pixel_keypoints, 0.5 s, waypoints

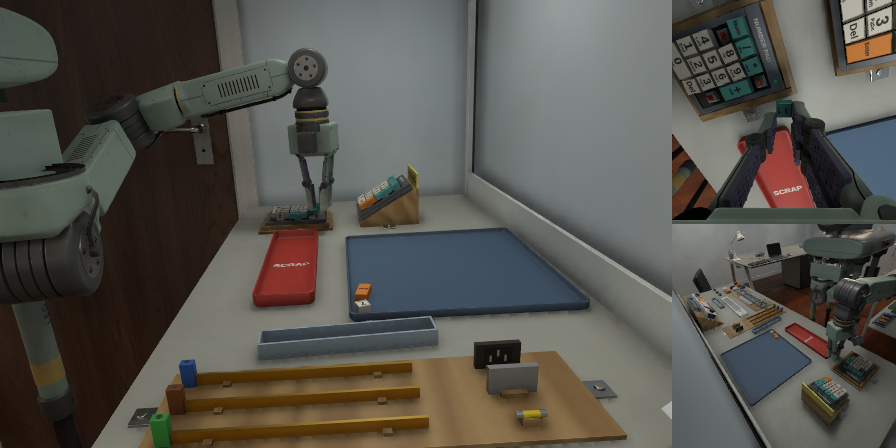R -34 -48 926, 6 96 29, 96 2 -29, 16. Base. Camera 288, -6 -96 -29

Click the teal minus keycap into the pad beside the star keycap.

R469374535469463529478463540 B500500500
